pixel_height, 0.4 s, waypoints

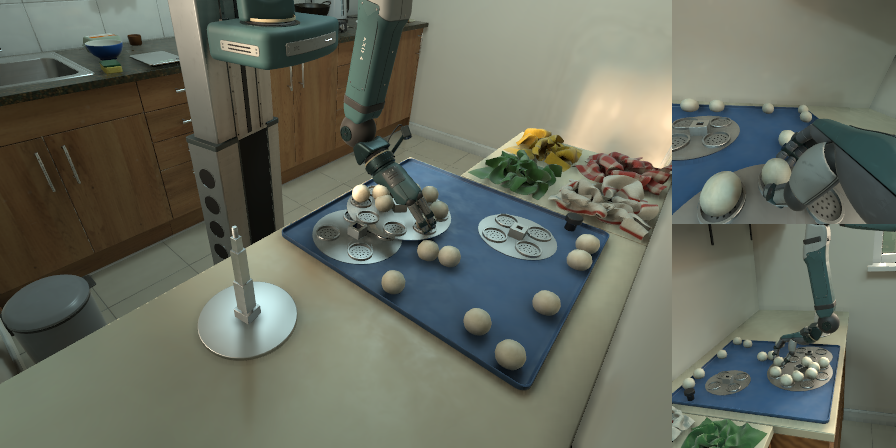R 202 456 655, 55 83 -1, 17 -12 -98, 34, tips 15 21 124, 21 70 125, 4 70 125. Base. Camera 494, 2 59 81, 100 -3 0

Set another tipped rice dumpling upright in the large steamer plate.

R424218038500500500507t500495500i500505500m500505500 B500500500
